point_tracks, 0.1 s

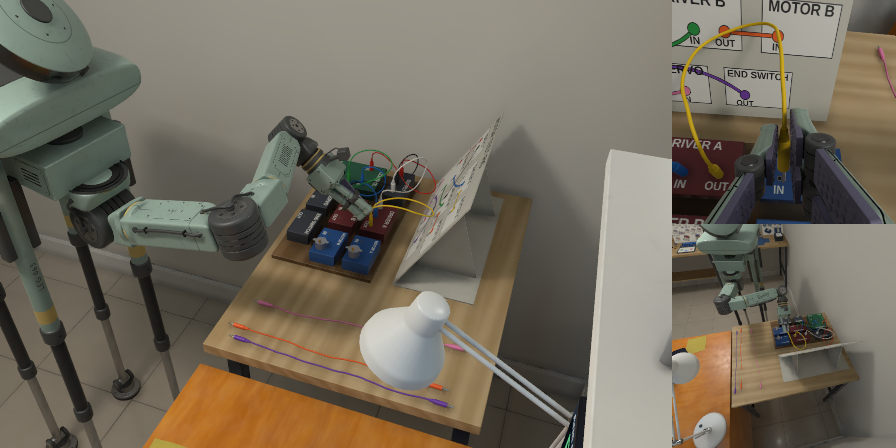R 64 -38 1534, 72 68 16, -32 52 -79, 9. Base. Camera 1059, 0 -79 -61
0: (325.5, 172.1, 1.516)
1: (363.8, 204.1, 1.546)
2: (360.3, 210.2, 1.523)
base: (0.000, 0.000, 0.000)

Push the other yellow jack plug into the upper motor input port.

0: (328.8, 183.8, 1.532)
1: (366.9, 215.4, 1.557)
2: (364.2, 220.0, 1.542)
